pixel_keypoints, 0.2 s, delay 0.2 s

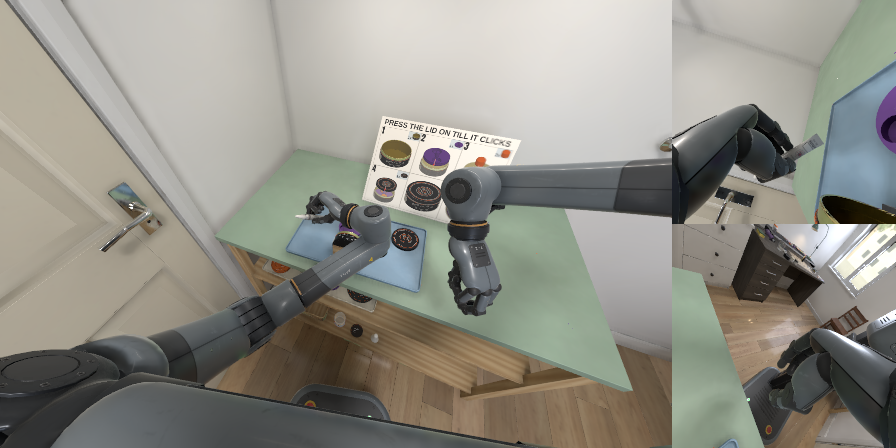R 262 142 470, -5 67 74, 22 73 -65, 34, tips 16 21 124, 26 72 125, 6 72 125, -13 40 66. L -65 -26 682, -70 38 60, 31 92 -22, 11, tips 16 -32 124, 24 -58 125, 6 -60 125, -14 -43 56. Base. Camera 1401, 0 -66 -75

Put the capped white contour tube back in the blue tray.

R655552500616582500631618500t500500500i500500500m500500500r500500500 L495433520479477531475471526t501491498i499507497m500502499r500500500 B500500500
